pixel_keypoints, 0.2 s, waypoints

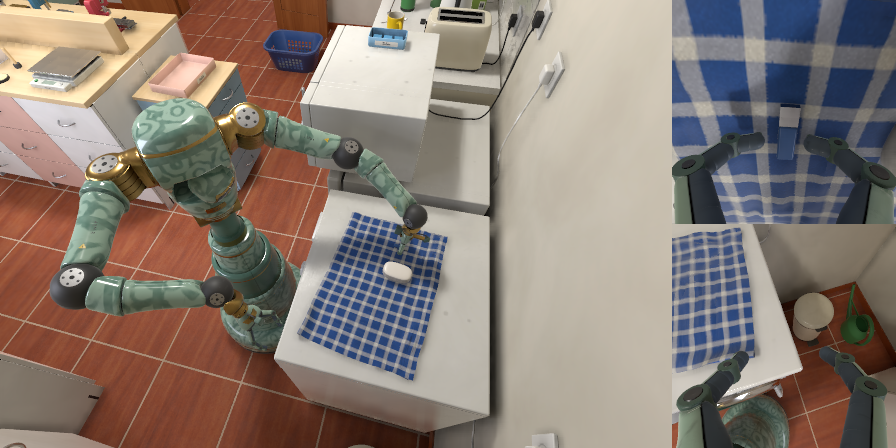R -151 260 791, 58 68 44, -49 73 -48, 51, tips 0 -31 96, 0 31 97. L 206 72 1065, -5 53 84, -37 78 -51, 24, tips 0 18 85, 0 -17 85. Camera 1784, -3 -56 -83

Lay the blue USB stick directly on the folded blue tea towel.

R399620500445642502425686498t500500500i500501500 L574500491562541490567520494t500500500i500500500
